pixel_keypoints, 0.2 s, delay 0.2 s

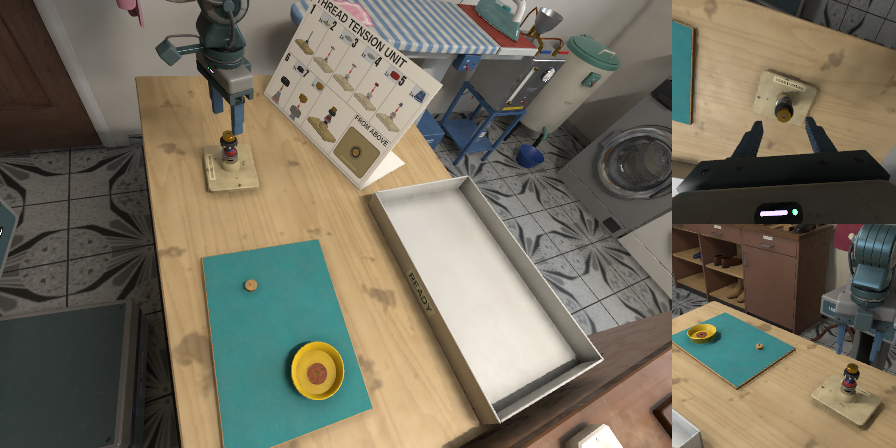R -217 -212 634, -22 55 81, -65 -70 29, 60. Camera 598, 23 -55 -81

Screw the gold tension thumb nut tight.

R357205354385326392346296364
